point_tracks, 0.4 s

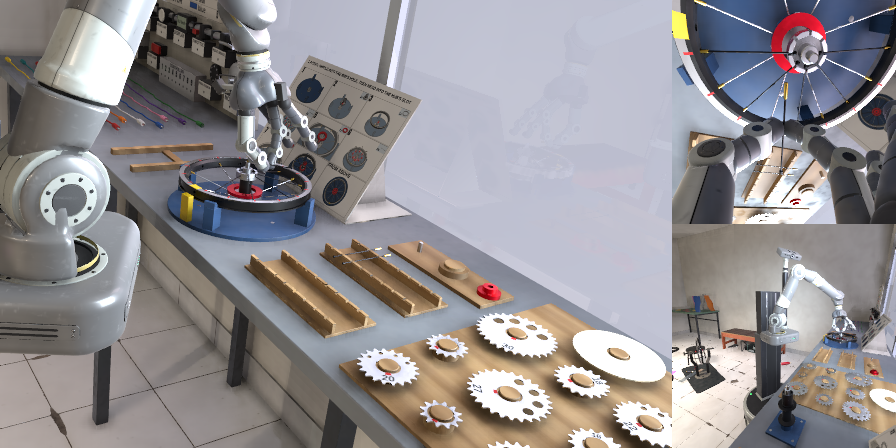R -133 -124 1348, 8 91 41, 57 -38 73, 0, tips 0 -12 176, 30 107 171, 0 9 178, -30 106 170. Base. Camera 552, 15 -91 -38
0: (257.5, 96.7, 1.299)
1: (262.1, 160.0, 1.341)
2: (268.7, 156.7, 1.355)
3: (0.000, -0.012, 0.176)
4: (0.030, 0.107, 0.171)
5: (0.000, 0.009, 0.178)
6: (-0.030, 0.106, 0.170)
base: (0.000, 0.000, 0.000)

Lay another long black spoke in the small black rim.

0: (215.3, 91.3, 1.314)
1: (225.7, 150.9, 1.372)
2: (226.0, 146.2, 1.389)
3: (0.000, -0.008, 0.174)
4: (0.030, 0.106, 0.171)
5: (0.000, 0.001, 0.176)
6: (-0.030, 0.106, 0.171)
